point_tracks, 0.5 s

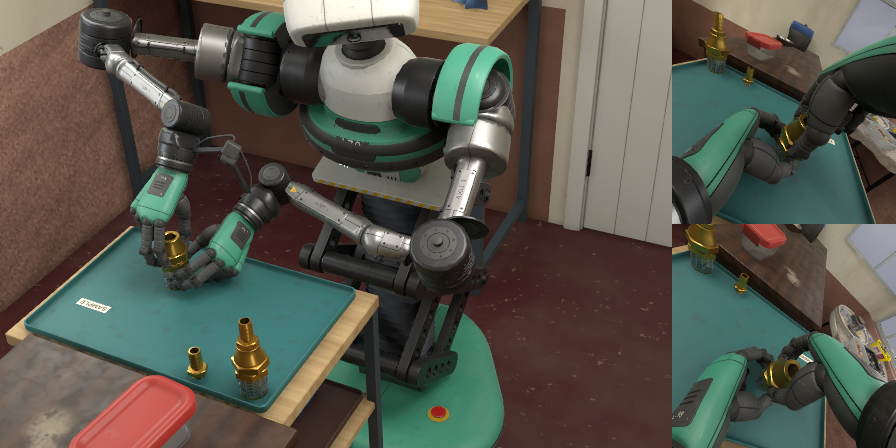R -271 45 1623, 7 82 57, -50 52 -69, 43, tips 16 18 125, 23 76 125, 6 76 125, -10 42 56, -22 42 51. L -264 77 1646, -83 49 26, -8 -57 82, 33, tips 16 -23 124, 24 -71 125, 7 -71 125, -10 -43 56, -22 -42 51. Base. Camera 1019, -6 -82 -57
0: (160.0, 189.3, 1.555)
1: (183.5, 240.0, 1.645)
2: (160.2, 260.4, 1.601)
3: (0.016, 0.018, 0.125)
4: (0.023, 0.076, 0.125)
5: (0.006, 0.076, 0.125)
6: (-0.010, 0.042, 0.056)
7: (-0.022, 0.042, 0.051)
10: (235.7, 233.8, 1.615)
11: (179.0, 259.0, 1.667)
12: (177.5, 278.2, 1.624)
13: (0.016, -0.023, 0.124)
14: (0.024, -0.071, 0.125)
15: (0.007, -0.071, 0.125)
16: (-0.010, -0.043, 0.056)
17: (-0.022, -0.042, 0.051)
base: (0.000, 0.000, 0.000)

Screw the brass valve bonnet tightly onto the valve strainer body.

0: (160.0, 189.2, 1.555)
1: (185.7, 249.6, 1.622)
2: (157.4, 249.7, 1.626)
3: (0.017, 0.038, 0.120)
4: (0.023, 0.065, 0.123)
5: (0.006, 0.065, 0.122)
6: (-0.010, 0.043, 0.056)
10: (235.8, 234.2, 1.614)
11: (178.7, 262.3, 1.659)
12: (177.7, 276.0, 1.628)
13: (0.016, -0.043, 0.119)
14: (0.023, -0.063, 0.123)
15: (0.006, -0.064, 0.123)
16: (-0.011, -0.044, 0.055)
